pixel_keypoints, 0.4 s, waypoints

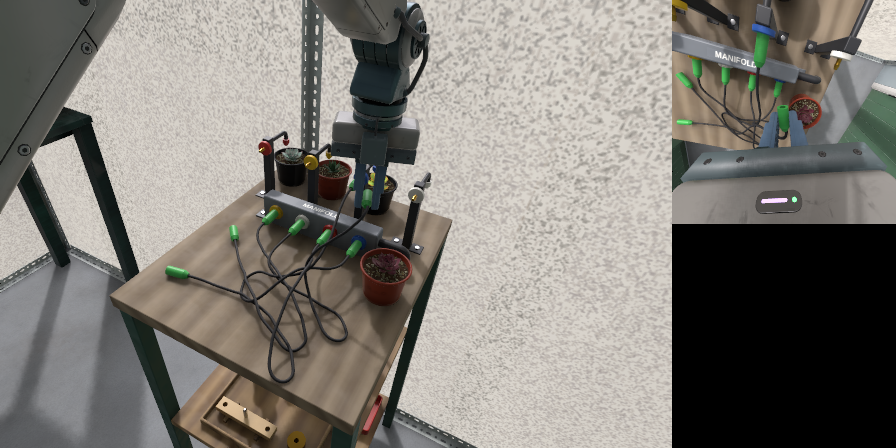R 46 -37 597, -6 81 58, 99 12 -6, 14. Camera 477, 6 -79 -61

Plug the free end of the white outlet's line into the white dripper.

R584362537563468541575474534
